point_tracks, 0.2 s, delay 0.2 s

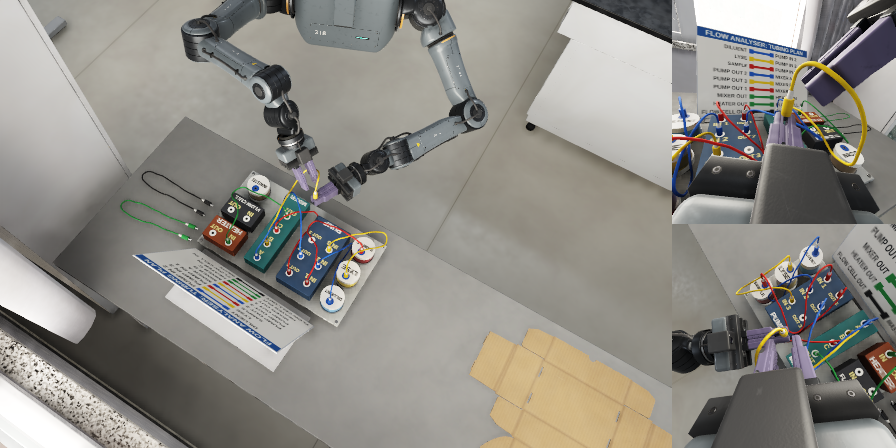R -72 -114 1447, 31 77 56, -80 53 -28, 24. L -54 -70 1493, -80 52 -29, -59 -74 32, 4. Base. Camera 2249, 4 -42 -91
0: (292.8, 143.1, 1.379)
1: (314.9, 176.9, 1.453)
2: (301.7, 185.0, 1.440)
10: (349.8, 176.6, 1.528)
11: (313.1, 194.9, 1.497)
12: (318.1, 201.1, 1.490)
base: (0.000, 0.000, 0.000)

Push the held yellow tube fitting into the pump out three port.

0: (296.1, 151.8, 1.394)
1: (317.9, 184.7, 1.468)
2: (305.1, 192.9, 1.455)
10: (349.8, 176.6, 1.528)
11: (313.5, 195.4, 1.497)
12: (317.7, 200.6, 1.490)
